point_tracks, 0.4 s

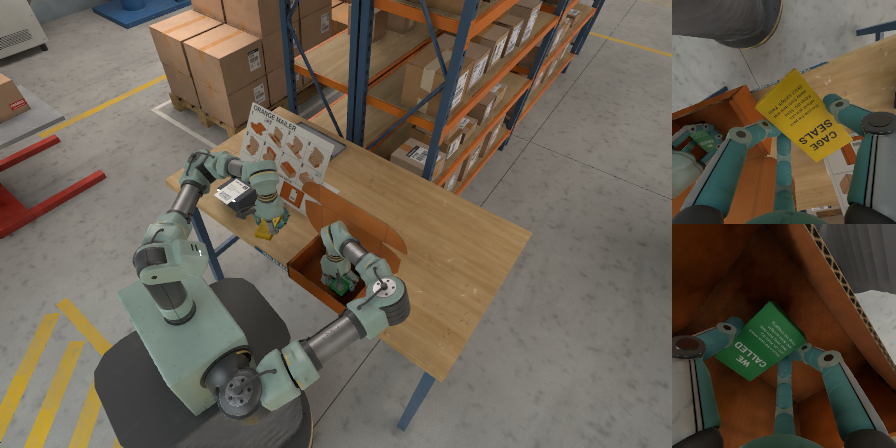R -3 191 1298, -2 65 76, -93 -29 23, 42, tips 0 -58 146, 0 12 145, -15 9 143. L -203 15 1274, -1 64 77, -87 -38 31, 43, tips 0 56 146, -1 -11 145, -18 -11 143. Base. Camera 1952, 1 -64 -76
0: (334.7, 259.7, 1.207)
1: (343.0, 283.9, 1.291)
2: (325.5, 277.7, 1.305)
3: (0.000, -0.058, 0.146)
4: (0.000, 0.012, 0.145)
5: (-0.015, 0.009, 0.143)
10: (267.7, 202.4, 1.182)
11: (264.4, 224.0, 1.284)
12: (280.3, 231.5, 1.264)
13: (0.000, 0.056, 0.146)
14: (-0.001, -0.011, 0.145)
15: (-0.018, -0.011, 0.143)
base: (0.000, 0.000, 0.000)

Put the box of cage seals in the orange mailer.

0: (334.4, 262.8, 1.219)
1: (340.6, 285.8, 1.305)
2: (327.3, 281.1, 1.316)
3: (0.000, -0.045, 0.146)
4: (-0.005, -0.003, 0.138)
5: (-0.015, 0.009, 0.142)
10: (267.6, 202.4, 1.182)
11: (266.1, 224.8, 1.281)
12: (278.3, 230.6, 1.266)
13: (0.000, 0.044, 0.146)
14: (-0.005, 0.003, 0.139)
